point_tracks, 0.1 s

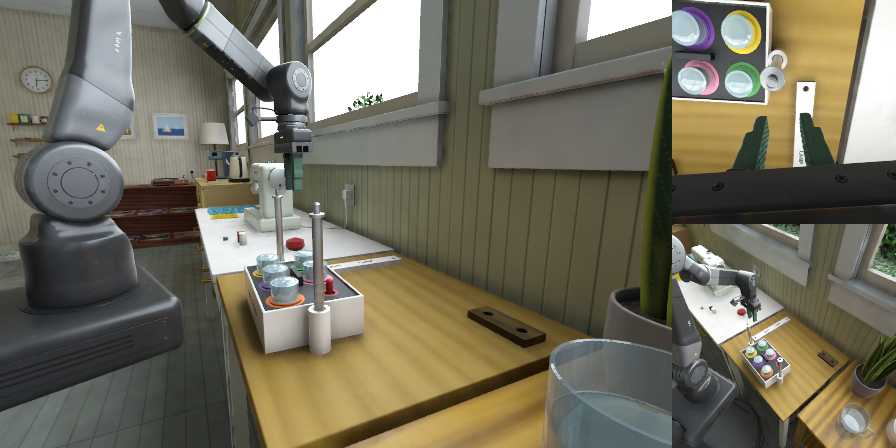R -98 -89 785, 1 98 18, -50 -16 85, 30. Base. Camera 298, -1 -98 -19
0: (290.8, 130.3, 0.763)
1: (296.9, 184.8, 0.764)
2: (288.4, 183.5, 0.806)
base: (0.000, 0.000, 0.000)

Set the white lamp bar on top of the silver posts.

0: (307.3, 146.3, 0.797)
1: (315.5, 199.1, 0.785)
2: (302.2, 196.1, 0.853)
